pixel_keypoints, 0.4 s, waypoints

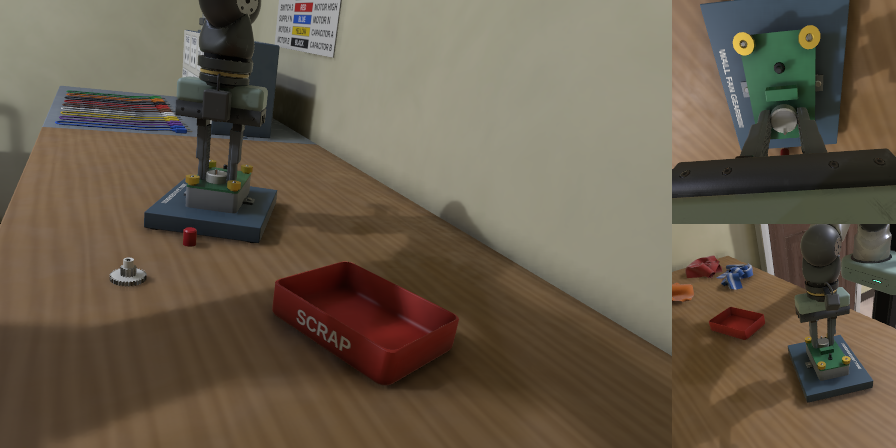R -164 -72 723, -14 94 32, 99 14 4, 28. Camera 256, 14 -94 -32

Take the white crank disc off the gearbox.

R388275494375407495390410494
